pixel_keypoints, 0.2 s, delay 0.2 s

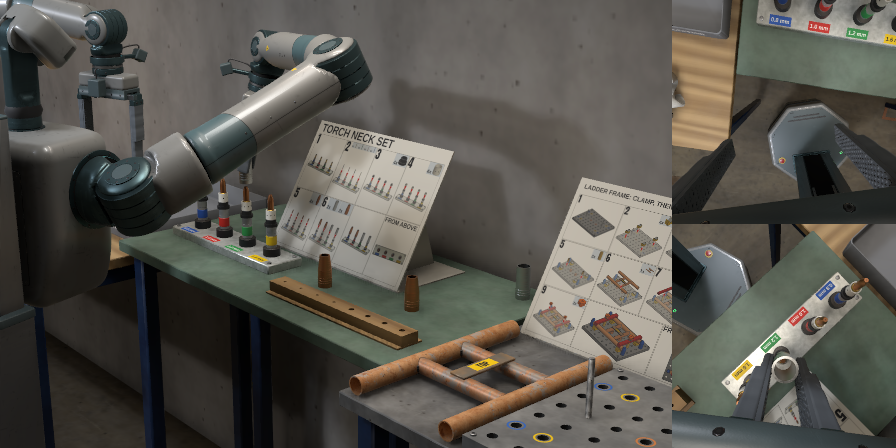R -192 -127 2358, -23 92 33, 22 -28 93, 27. L -468 -152 2307, 0 96 29, 83 15 -53, 128. Base. Camera 757, -1 -96 -29

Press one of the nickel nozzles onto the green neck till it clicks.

R422350503409430509411427498 L274307500304397500253385500 B500500500
